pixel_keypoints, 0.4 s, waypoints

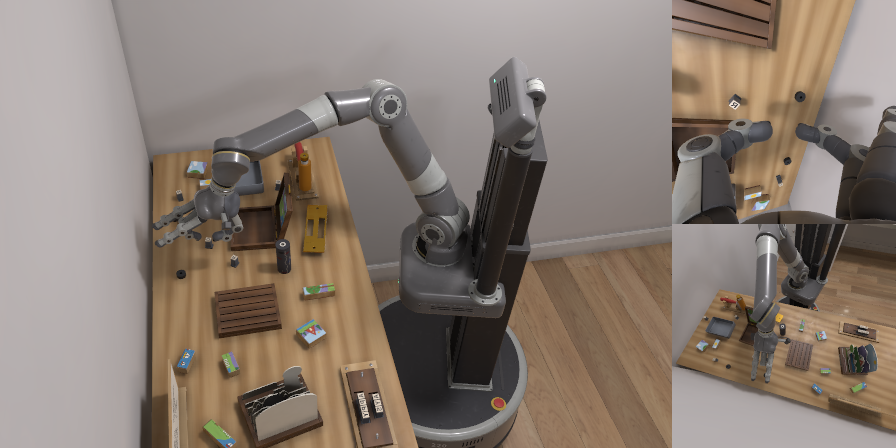R -337 38 1807, -33 71 63, -90 -3 -44, 28, tips 0 -26 158, 30 125 157, 0 25 160, -30 125 157. Base. Camera 1433, 1 -71 -71

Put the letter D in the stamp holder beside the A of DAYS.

R366449532378500530358497541t500499500i500500500m500501500r500500500 B500500500
